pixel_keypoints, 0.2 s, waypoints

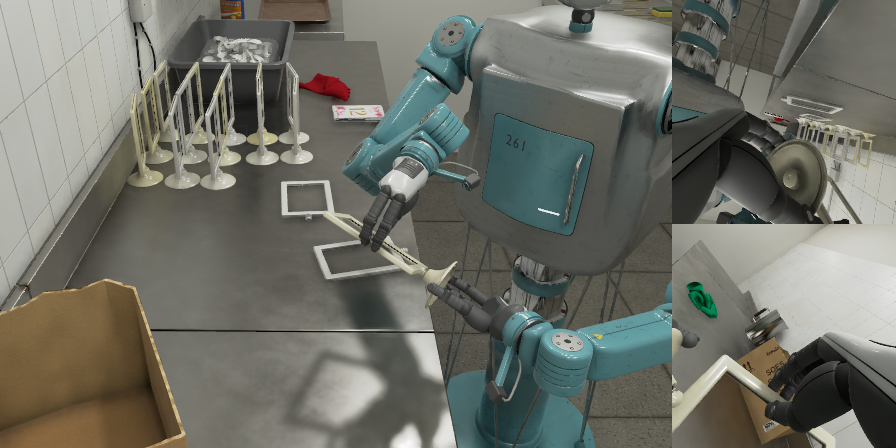R 59 25 996, -45 88 16, -36 -1 -93, 9, tips 14 34 124, 24 58 125, 6 58 125. L 164 97 1018, -82 -51 25, -30 0 -96, 81, tips 15 5 125, 21 -91 126, 4 -89 126. Camera 767, 1 -85 -52

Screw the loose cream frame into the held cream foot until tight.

R574418500539522496536523504t502517494i499492497m500493497 L670657500606579508600603491t500491501i500505500m500503500
